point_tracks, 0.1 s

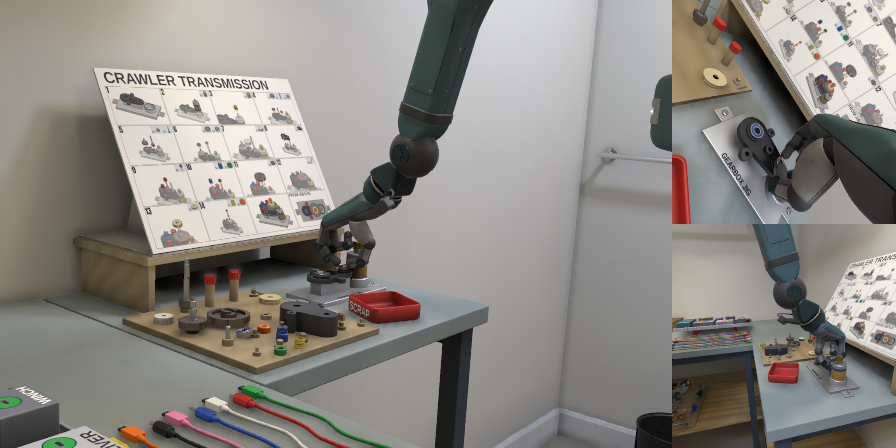R 13 74 1322, 0 95 32, -87 -16 46, 3, tips 18 33 106, 18 59 108, 6 44 63. Base. Camera 336, 5 -98 -17
0: (343.2, 198.3, 1.284)
1: (348.9, 268.3, 1.317)
2: (336.6, 265.8, 1.327)
3: (0.018, 0.033, 0.106)
4: (0.018, 0.059, 0.108)
5: (0.006, 0.044, 0.063)
base: (0.000, 0.000, 0.000)

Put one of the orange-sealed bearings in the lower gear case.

0: (343.0, 201.0, 1.284)
1: (347.8, 270.7, 1.318)
2: (337.3, 268.5, 1.328)
3: (0.018, 0.039, 0.103)
4: (0.019, 0.052, 0.104)
